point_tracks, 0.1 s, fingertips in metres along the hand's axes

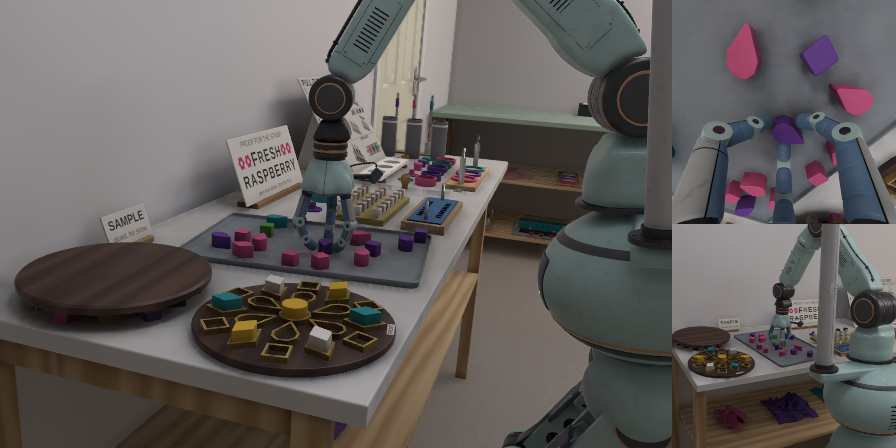R -18 31 1137, -5 96 27, -15 26 -95, 32, tips 0 -24 146, 21 12 147, -21 12 147. Base. Camera 365, 5 -96 -27
0: (327.9, 173.4, 1.105)
1: (327.3, 236.2, 1.162)
2: (322.5, 244.7, 1.112)
3 thumb: (0.000, -0.024, 0.146)
4 index: (0.021, 0.012, 0.147)
5 middle: (-0.021, 0.012, 0.147)
base: (0.000, 0.000, 0.000)

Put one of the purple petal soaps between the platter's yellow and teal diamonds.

0: (328.0, 173.3, 1.104)
1: (327.0, 236.8, 1.157)
2: (323.0, 243.8, 1.117)
3 thumb: (0.000, -0.020, 0.146)
4 index: (0.016, 0.009, 0.147)
5 middle: (-0.016, 0.010, 0.147)
